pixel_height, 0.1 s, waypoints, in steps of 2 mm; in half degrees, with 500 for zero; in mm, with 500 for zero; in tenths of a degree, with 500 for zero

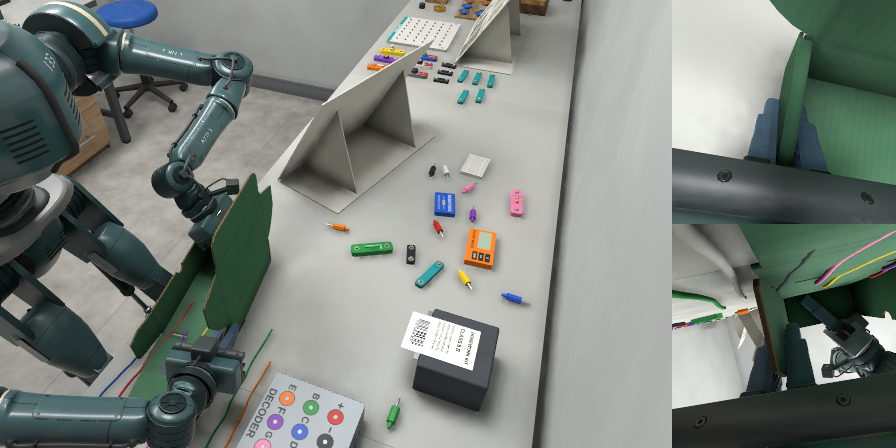R -182 711 500, 17 34 93, -98 0 18, 6. L -181 737 711, 59 79 -15, -23 0 -97, 11. Base. Camera 1558, 0 68 73, 100 0 0

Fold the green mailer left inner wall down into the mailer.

R228330423499499501508 L249252409501498496497 B500500500
